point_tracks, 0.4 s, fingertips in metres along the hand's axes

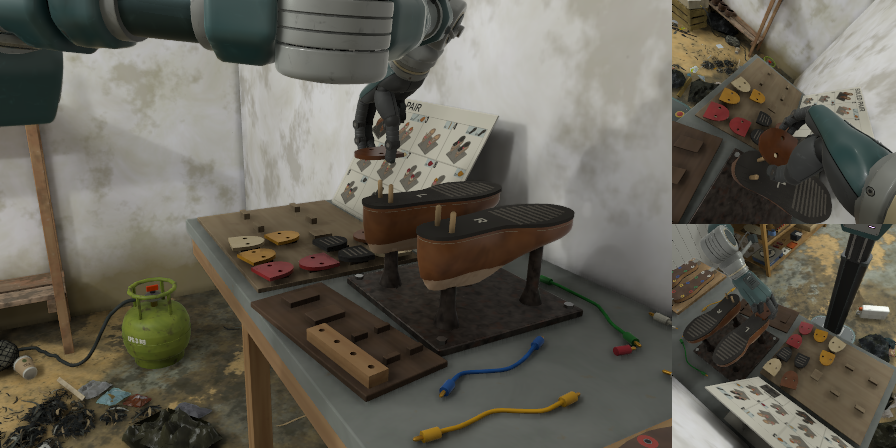R 66 -116 898, 0 95 32, -43 -29 86, 58, tips 15 10 125, 24 83 125, 6 83 125, -10 41 59, -22 40 53. Base. Camera 1226, 0 -95 -32
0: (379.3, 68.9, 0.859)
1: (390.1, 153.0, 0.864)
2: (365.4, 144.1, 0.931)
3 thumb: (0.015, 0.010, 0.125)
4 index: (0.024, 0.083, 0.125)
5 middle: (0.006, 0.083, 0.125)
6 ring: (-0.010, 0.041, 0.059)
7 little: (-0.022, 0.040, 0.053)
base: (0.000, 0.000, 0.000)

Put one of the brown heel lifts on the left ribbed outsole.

0: (389.9, 89.0, 0.841)
1: (398.4, 173.7, 0.852)
2: (376.8, 165.2, 0.906)
3 thumb: (0.015, 0.017, 0.124)
4 index: (0.023, 0.080, 0.125)
5 middle: (0.006, 0.081, 0.125)
6 ring: (-0.010, 0.040, 0.059)
7 little: (-0.021, 0.040, 0.053)
